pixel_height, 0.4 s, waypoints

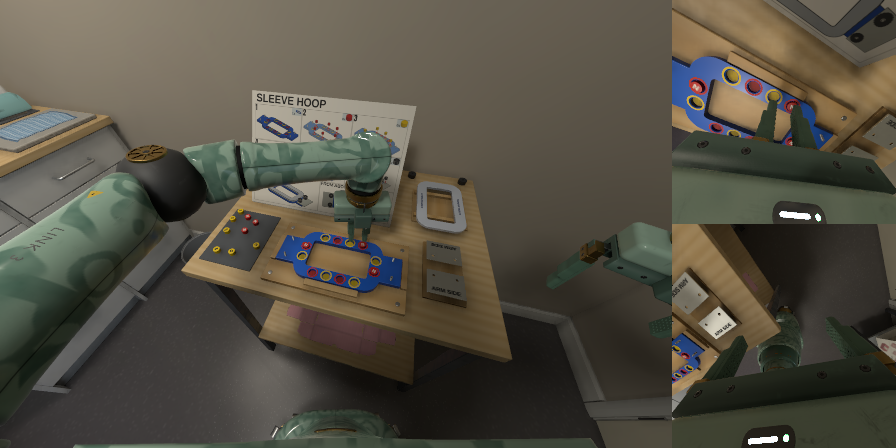R 387 315 129, 0 100 0, 81 0 -58, 110. L 51 414 331, 0 100 0, 100 0 1, 20. Base. Head -1 48. Camera 472, 0 75 66, 100 0 0

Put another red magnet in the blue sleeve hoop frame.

R604301157 L299219067500500500505
